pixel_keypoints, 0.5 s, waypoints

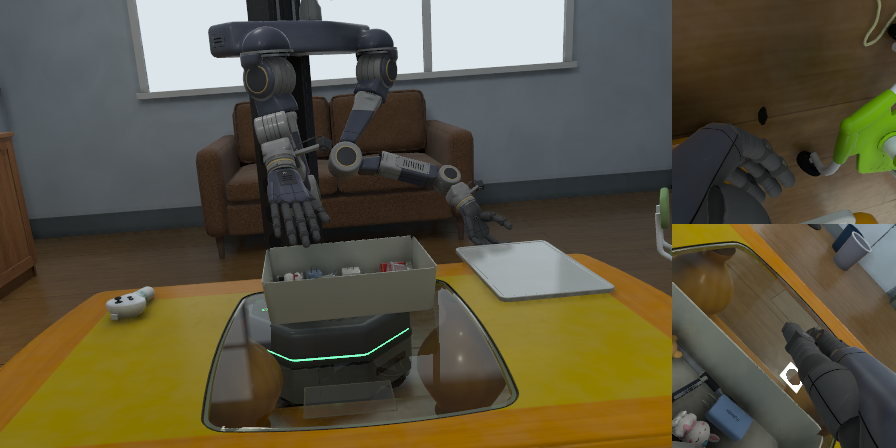R -71 27 1114, 7 96 26, 27 23 -94, 30, tips 56 104 74, 27 144 97, 5 154 102, -17 145 97, -40 123 85. L 462 30 1506, 61 26 -75, -4 -94 -35, 33, tips 15 -23 125, 21 -71 125, 4 -71 125, -12 -72 122, -28 -74 109. Camera 905, -7 -96 -25

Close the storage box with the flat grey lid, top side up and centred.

R379441466388526466387535468t500500499i500500500m500499501l500500500 L619514477657507481657541480t500500500i500500500m500500500l500500500
